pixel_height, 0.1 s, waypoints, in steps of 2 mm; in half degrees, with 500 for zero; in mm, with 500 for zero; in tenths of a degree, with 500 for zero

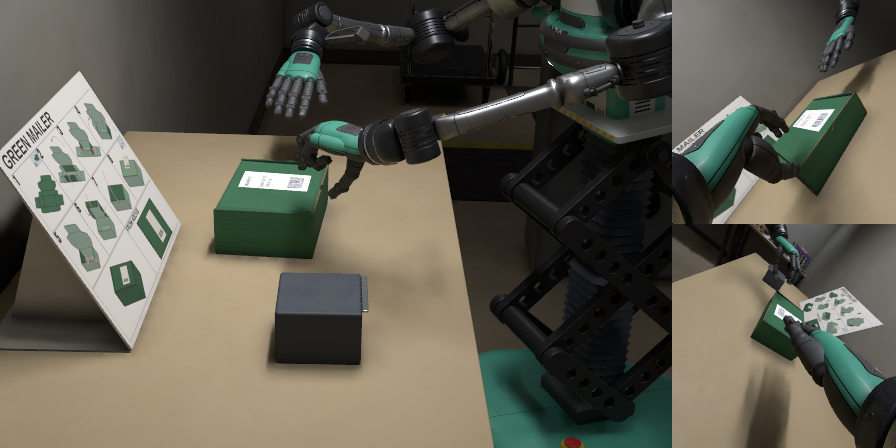R -48 559 1822, -4 97 -23, -16 -24 -96, 29, tips 56 104 74, 26 141 100, 4 154 102, -18 145 98, -40 123 85. L -14 533 1462, -39 85 35, 64 52 -56, 50, tips 15 -14 125, 24 -79 125, 6 -79 125, -10 -40 66, -21 -39 60. Base. Camera 1446, 1 39 92, 100 -2 0

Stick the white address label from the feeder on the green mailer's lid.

done
